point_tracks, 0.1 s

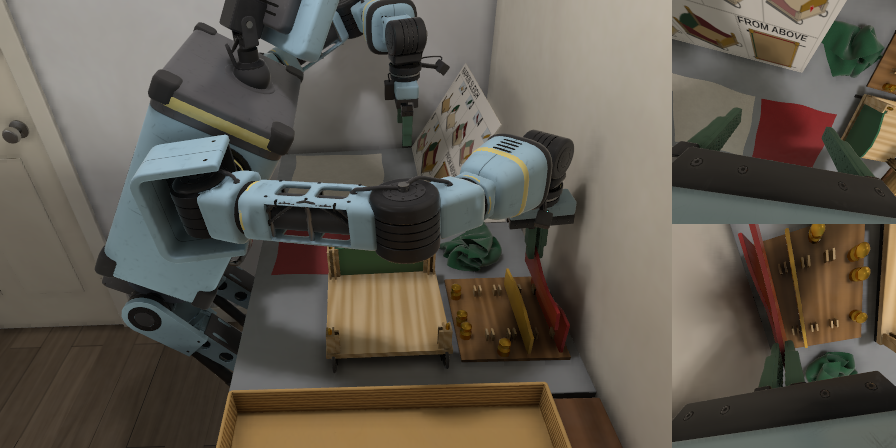R 378 51 977, 14 81 57, -99 10 10, 5. L 157 -220 1182, 7 81 58, -1 58 -81, 110. Base. Camera 1527, -7 -81 -58
0: (539.0, 197.0, 0.909)
1: (540.3, 249.3, 0.976)
2: (526.8, 250.5, 0.978)
10: (404.0, 76.9, 1.112)
11: (406.2, 140.5, 1.129)
12: (400.7, 116.0, 1.235)
base: (0.000, 0.000, 0.000)

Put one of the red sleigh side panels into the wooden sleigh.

0: (536.3, 182.9, 0.894)
1: (535.2, 237.2, 0.962)
2: (524.2, 238.0, 0.964)
10: (403.9, 76.9, 1.112)
11: (406.1, 140.5, 1.129)
12: (400.6, 116.0, 1.235)
